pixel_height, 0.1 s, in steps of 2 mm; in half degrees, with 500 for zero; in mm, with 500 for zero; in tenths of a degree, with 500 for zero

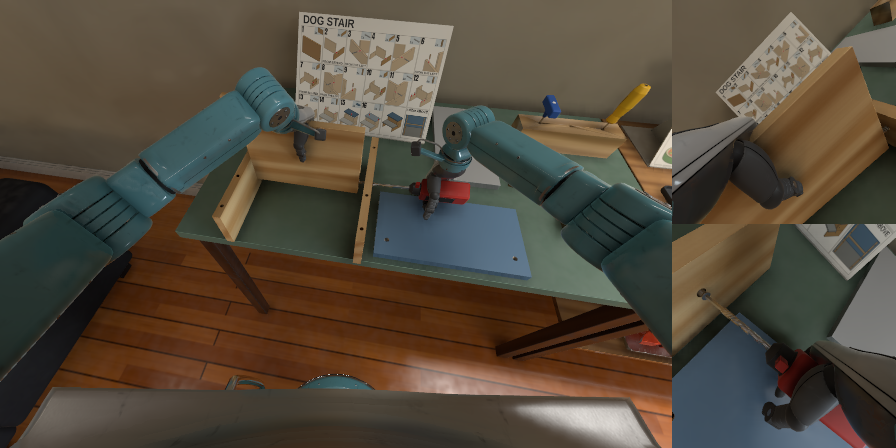R 224 539 397, -15 79 -60, 21 62 76, 0, tips 19 22 123, 20 40 108, 6 30 86. L -70 428 497, 1 100 6, -21 6 -98, 11, tips 14 -22 124, 21 -48 125, 4 -48 124. Base. Camera 1366, 0 83 56, 100 0 0

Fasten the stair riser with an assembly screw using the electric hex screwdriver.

R423210415499498498500t505526496i500492495m500495487 L309149470500501499489t507454480i496531481m502514491
